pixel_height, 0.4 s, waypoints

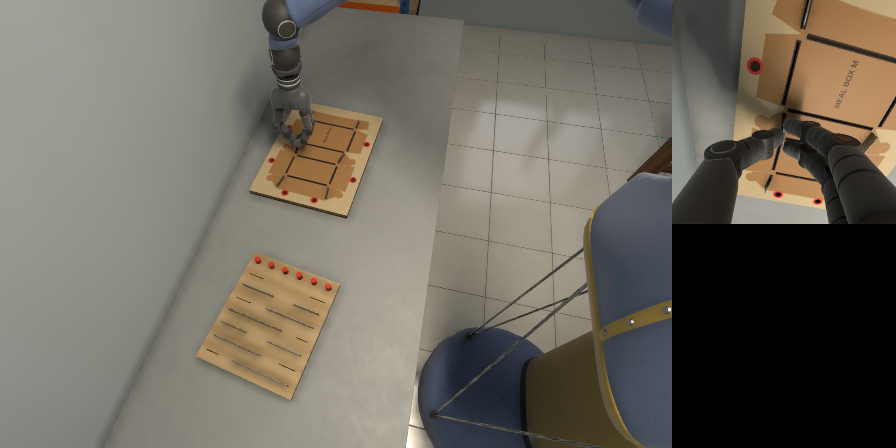R -154 840 795, -2 99 -12, 99 1 -15, 0, tips 0 -11 176, 15 9 178, -15 9 177. Base. Camera 904, -3 86 50, 100 4 0

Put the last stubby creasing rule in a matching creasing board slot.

R295140050500500500500t500509496i500493497m500495498 B500500500
